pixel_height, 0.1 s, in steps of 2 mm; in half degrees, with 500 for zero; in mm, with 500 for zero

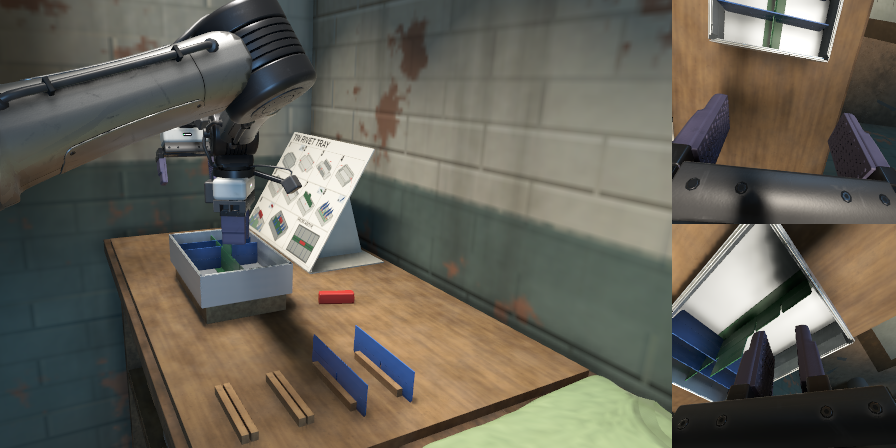R -164 249 851, 1 100 1, 0 1 -100, 24. L -307 194 1086, 16 94 -31, -89 0 -46, 94. Camera 1203, 1 26 97, 100 -3 0

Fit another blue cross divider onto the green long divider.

R254244477499530500500 L188176505
